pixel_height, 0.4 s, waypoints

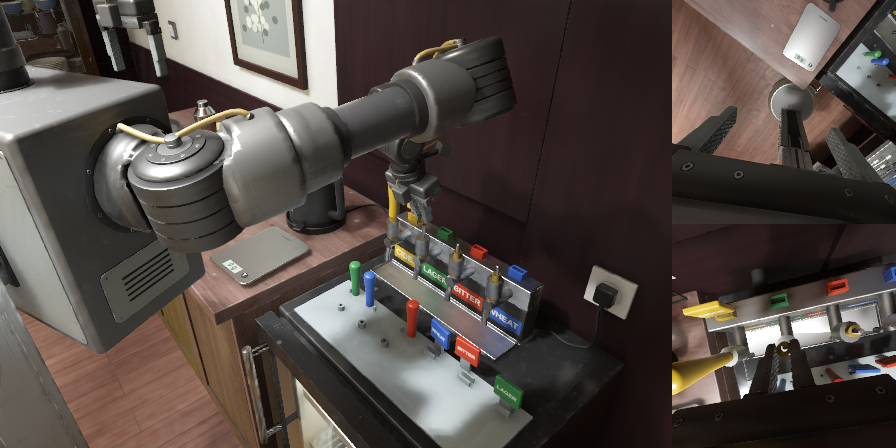R 166 535 887, 30 93 23, 60 0 -80, 15. L -386 207 932, 0 100 0, 87 0 -50, 110. Base. Camera 766, -2 53 85, 100 4 0

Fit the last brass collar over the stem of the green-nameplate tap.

R422216225500500500496 L139065559 B500500500
